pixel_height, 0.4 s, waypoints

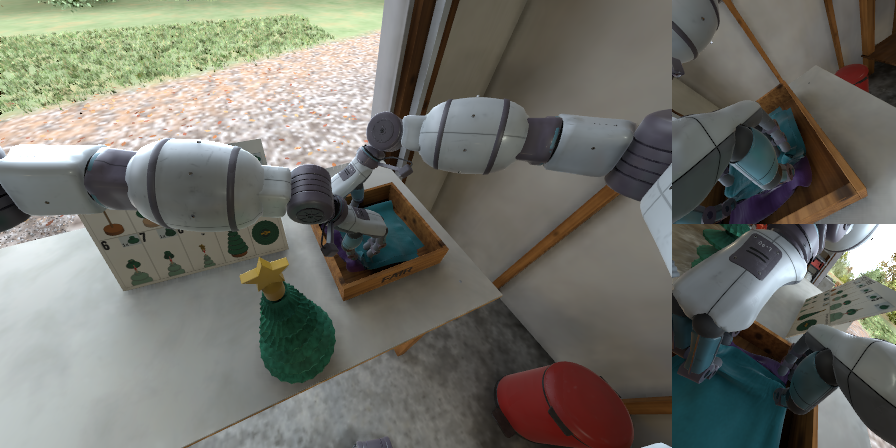R 17 504 447, -1 100 1, -93 -1 -37, 23, tips 21 36 153, 30 79 154, 6 80 154. L 68 511 327, -1 100 1, -93 0 -36, 22, tips 21 -37 153, 30 -79 154, 6 -80 155. Base. Head -10 50. Camera 565, 0 77 64, 100 0 0

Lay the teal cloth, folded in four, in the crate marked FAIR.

R340215061t500499500i500500500m500500500 L360251054500500500499t500500500i500500500m500500500 B500500500 E500500
